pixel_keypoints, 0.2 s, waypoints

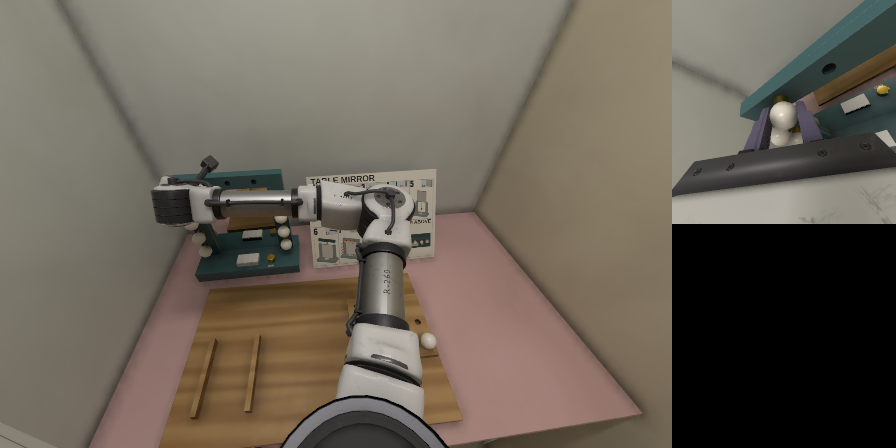R -352 -85 630, -35 -23 91, 86 31 41, 34. Base. Head 15 42. Camera 669, 0 -74 -67

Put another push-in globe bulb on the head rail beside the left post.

R354456506358445516367449494 B500500500
